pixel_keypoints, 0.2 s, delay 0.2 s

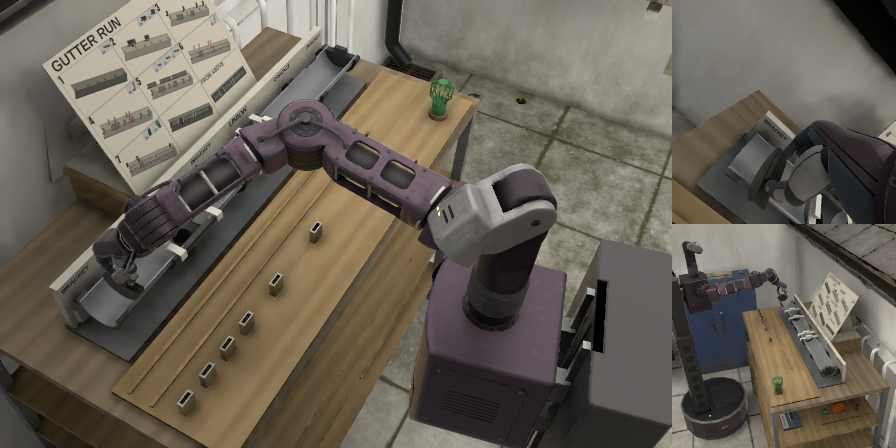R -357 85 1174, -1 65 76, -88 -37 31, 17, tips 13 19 104, 13 58 105, 6 38 52, -8 36 47, -18 35 43. Base. Camera 1116, 2 -66 -75

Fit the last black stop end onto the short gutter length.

R242533513265604514255596510t501517495i502482495m500500500r500499500l500500500 B500500500
